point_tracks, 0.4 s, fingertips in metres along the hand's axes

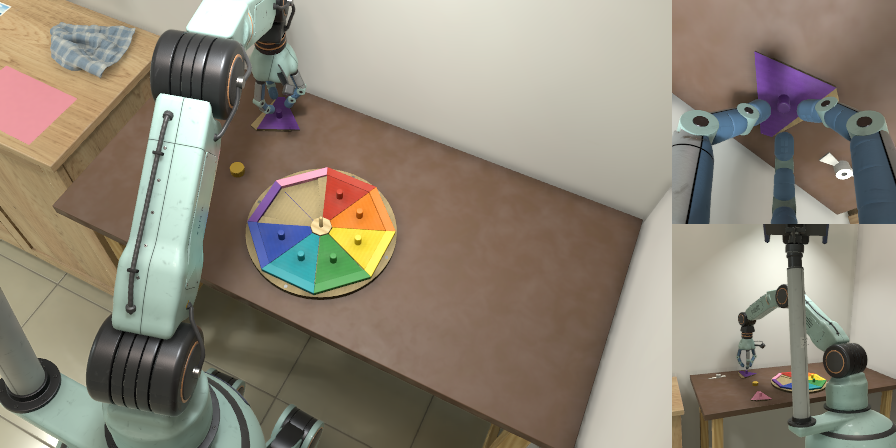R -120 -253 1310, 1 54 84, -99 -11 8, 27, tips 0 -22 147, 19 11 146, -18 11 146. Base. Camera 1025, 0 -54 -84
0: (271.2, 55.5, 1.208)
1: (287.8, 100.8, 1.308)
2: (265.3, 98.7, 1.311)
3 thumb: (0.000, -0.022, 0.147)
4 index: (0.019, 0.011, 0.146)
5 middle: (-0.018, 0.011, 0.146)
base: (0.000, 0.000, 0.000)

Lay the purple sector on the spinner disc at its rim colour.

0: (271.3, 57.7, 1.214)
1: (287.8, 102.6, 1.314)
2: (265.3, 100.4, 1.318)
